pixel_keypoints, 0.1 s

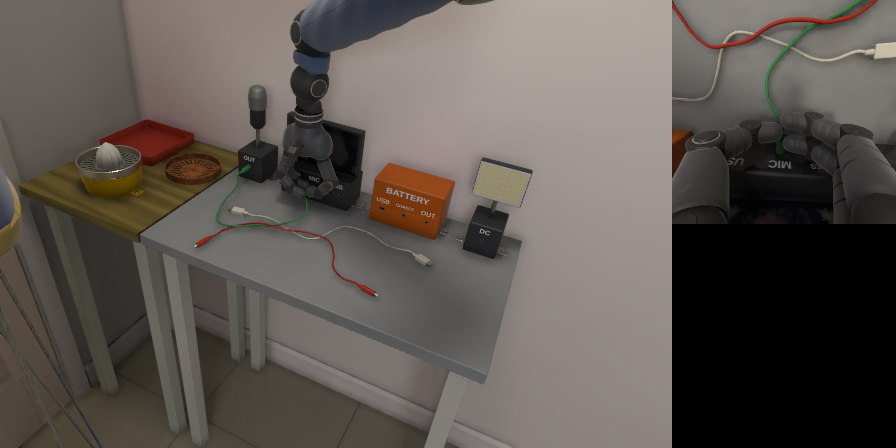R -70 -70 1107, -7 80 59, -91 -30 30, 0, tips 0 -13 159, 15 5 160, -15 10 160. Base. Camera 1415, 8 -82 -57

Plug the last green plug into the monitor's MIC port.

R471384499476457497461451502t500490500i500516500m500512500 B500500500
